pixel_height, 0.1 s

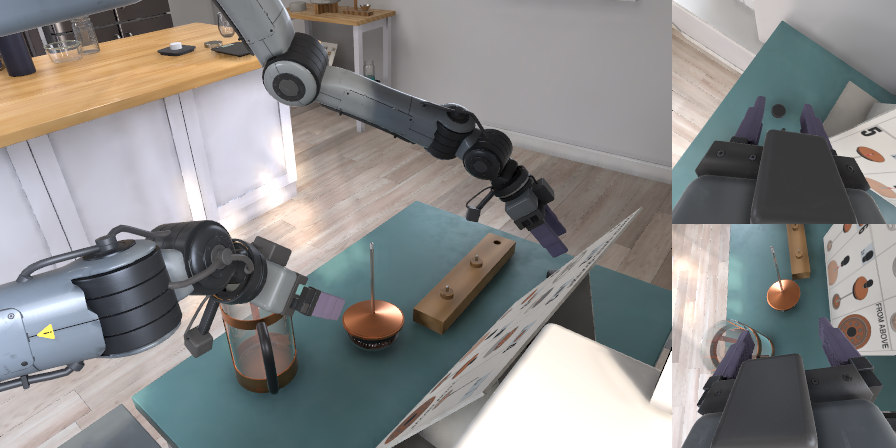R -67 422 507, 43 71 56, 80 0 -60, 94. L 373 530 759, 63 75 -20, -32 1 -95, 52. Base. Camera 636, -3 53 85, 100 6 0

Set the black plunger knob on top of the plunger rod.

R301292214500500500500 L558239104500495501500 B500500500
